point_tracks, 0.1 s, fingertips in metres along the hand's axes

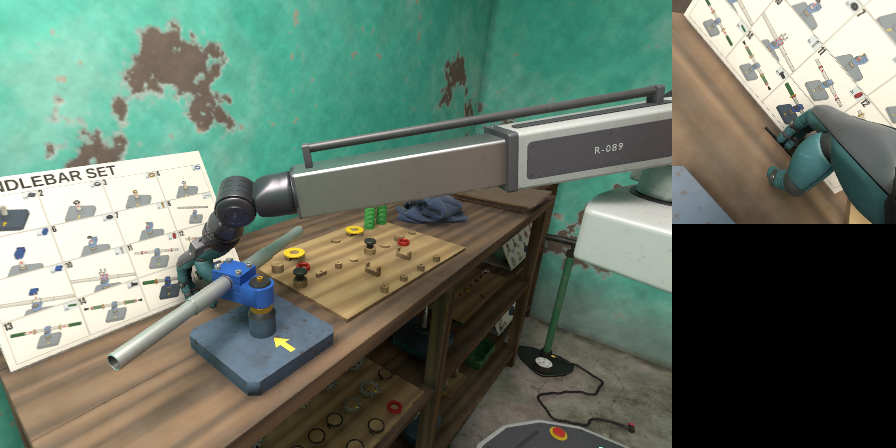R -259 145 766, 6 95 32, -88 -10 47, 36, tips 15 22 122, 24 74 123, 6 73 123, -8 32 78, -18 32 70. Base. Camera 433, 2 -93 -36
0: (190.7, 239.9, 0.728)
1: (212.0, 300.5, 0.753)
2: (191.2, 294.9, 0.779)
3 thumb: (0.015, 0.022, 0.122)
4 index: (0.024, 0.074, 0.123)
5 middle: (0.006, 0.073, 0.123)
6 ring: (-0.008, 0.032, 0.078)
7 little: (-0.018, 0.032, 0.070)
base: (0.000, 0.000, 0.000)

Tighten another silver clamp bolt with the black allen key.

0: (192.9, 241.6, 0.728)
1: (216.5, 301.2, 0.754)
2: (193.6, 297.6, 0.776)
4 index: (0.024, 0.073, 0.123)
6 ring: (-0.008, 0.032, 0.077)
